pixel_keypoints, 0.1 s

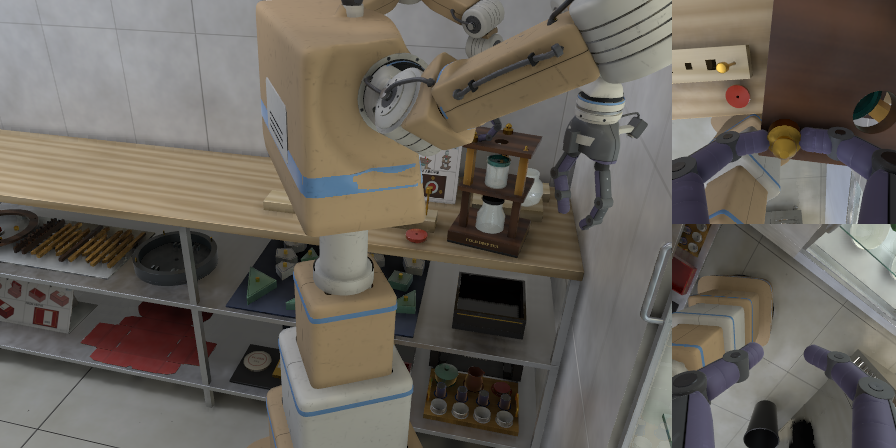R 355 -17 876, 0 87 50, 30 47 -83, 33, tips 0 -25 146, 0 24 147. L 347 -211 1497, 0 87 49, 96 14 -25, 19, tips 0 18 130, 0 -17 130. Base. Camera 838, 0 -87 -49

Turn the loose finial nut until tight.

R753368500724469502749495498t500499500i500500500 L640305500639375500630374500t500480487i500530478 B500500500
